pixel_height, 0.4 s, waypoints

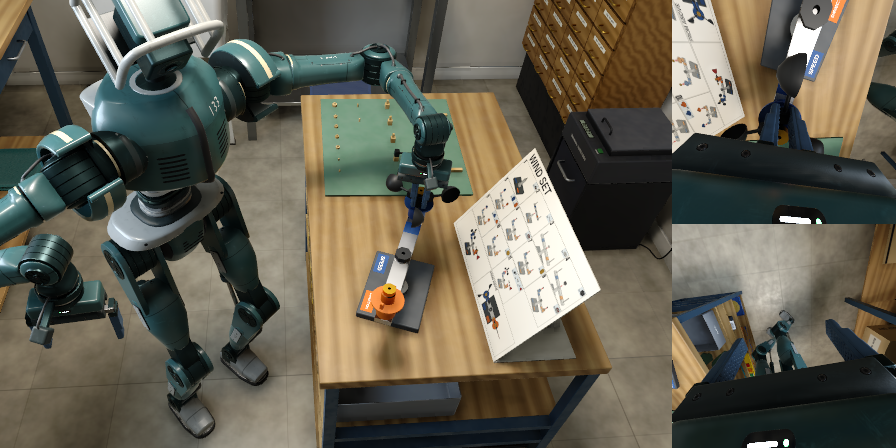R -406 917 561, 0 100 -1, -98 -1 -19, 110. L 230 979 974, 1 100 -2, -97 1 24, 13. Base. Camera 1182, 3 74 67, 100 -4 0

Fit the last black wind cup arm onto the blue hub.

R083334265500500499500 L418201200500500500487 B500500500
